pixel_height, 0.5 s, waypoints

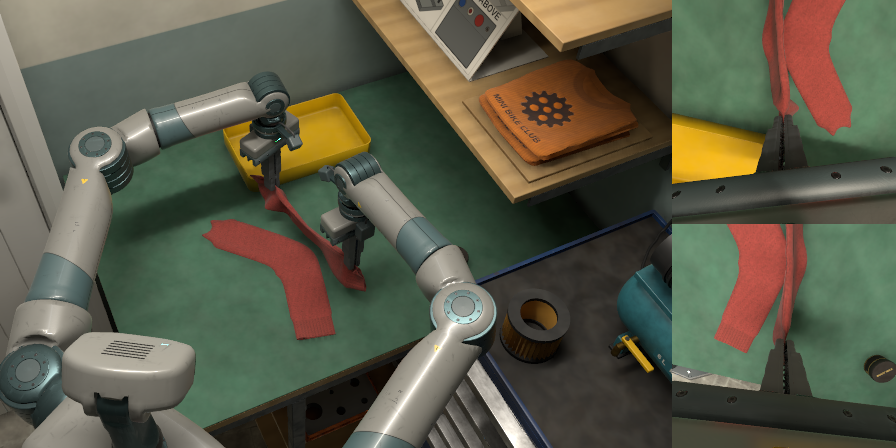R 73 1329 968, 0 100 0, 84 0 54, 3. L -99 1329 1176, 0 100 1, -67 0 -74, 3. Base. Camera 1449, 2 78 62, 100 -3 0

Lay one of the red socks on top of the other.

R322295065500527500503 L246214065499477500497 B500500500
